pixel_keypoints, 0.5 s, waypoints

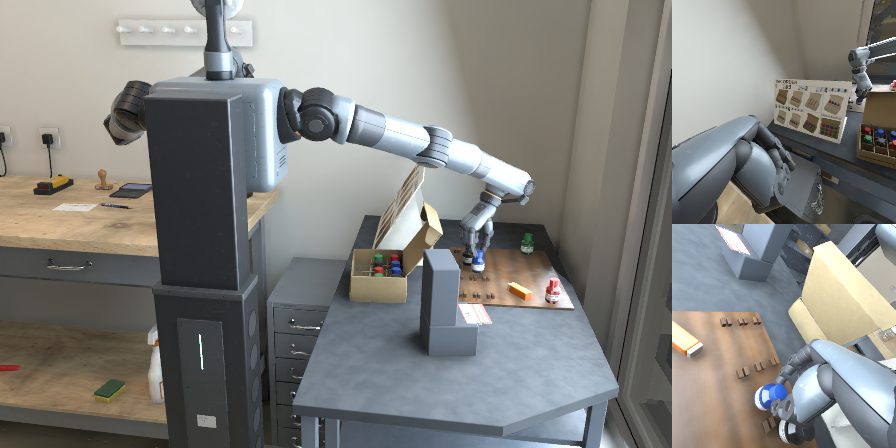R 404 75 1759, 10 91 41, -89 27 -38, 8, tips 16 28 123, 25 61 125, 6 44 72, -13 40 63. L -189 -283 1810, 14 99 4, -74 13 -66, 0, tips 24 -44 80, 23 -47 124, 6 -44 75, -13 -40 67. Base. Camera 723, 0 -94 -33

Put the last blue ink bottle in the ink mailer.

R632422476634481477629484478t503510498i499489496m500500494r500501494 L430295500t500500500i500500500m500500500r500500500 B500500500
